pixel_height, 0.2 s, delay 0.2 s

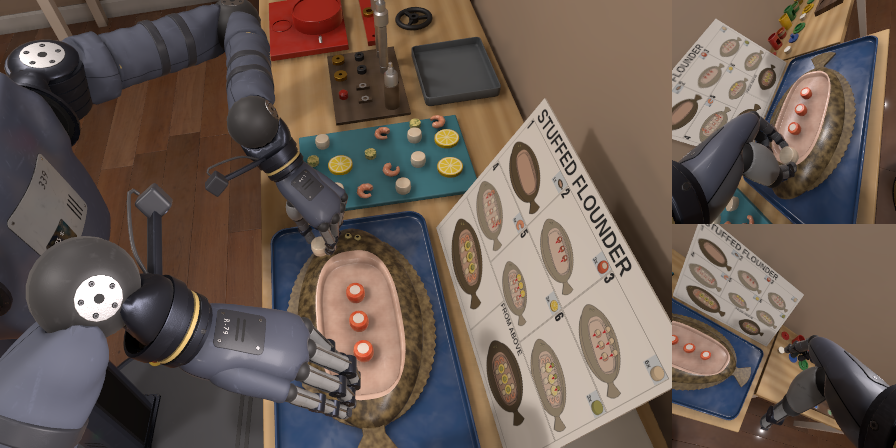R -107 514 226, 0 100 0, 100 0 0, 96, tips 15 -12 123, 21 106 124, 4 106 125, -13 107 122, -28 104 102. L -108 728 542, 0 100 0, -77 0 63, 13, tips 15 -27 124, 15 -64 126, 7 -45 63, -10 -42 56, -22 -41 51. Base. Camera 824, -9 78 62, 99 11 0

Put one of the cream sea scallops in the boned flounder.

R285376310500500500500 L328294095499525500487t501489497i502511497m500500500r500500500l501501500 B500500500
